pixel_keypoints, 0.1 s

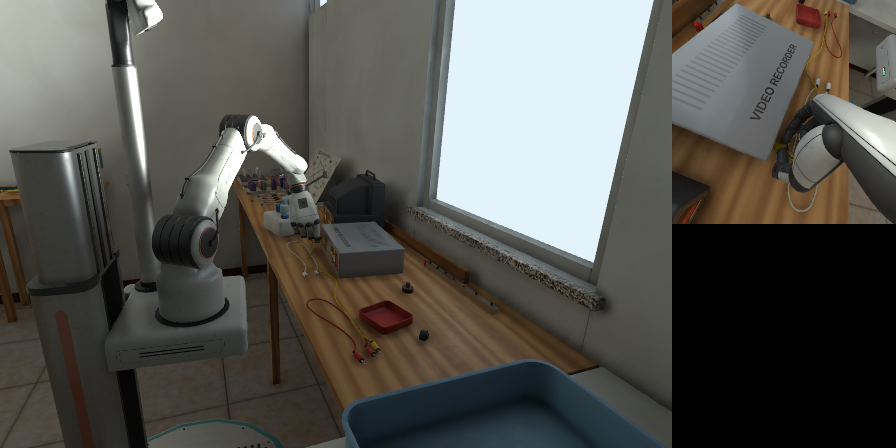R -79 56 1545, 15 78 61, 17 59 -79, 3, tips 25 49 154, 26 83 157, 9 64 89, -14 61 80, -31 59 72. Base. Camera 1358, 2 -96 -30

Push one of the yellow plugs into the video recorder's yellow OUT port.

R473470485478503490479510484t500495500i499506499m500499508r500499505l500499505 B500500500
